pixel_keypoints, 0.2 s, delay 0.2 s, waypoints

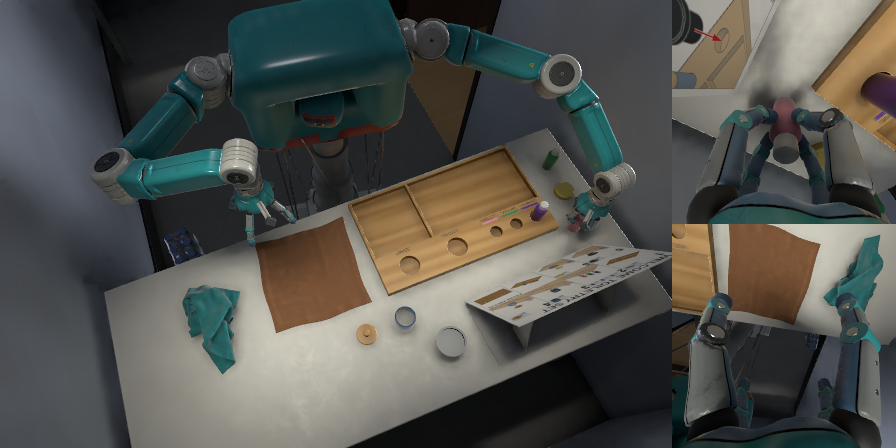R -169 -23 1131, 7 44 89, -97 -19 17, 126, tips 0 -73 123, 72 0 123, 0 72 123, -72 0 123. L 694 -13 1401, 6 45 89, -98 20 -4, 27, tips 0 20 123, 18 0 123, 0 -21 123, -23 0 123. Base. Camera 1355, -6 -44 -90

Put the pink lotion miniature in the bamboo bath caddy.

R413444499456492499396475499t500500500i500500500m500500500r500500500 L757458476734491478745488478t500487494i482500491m500520490r519500491 B500500501
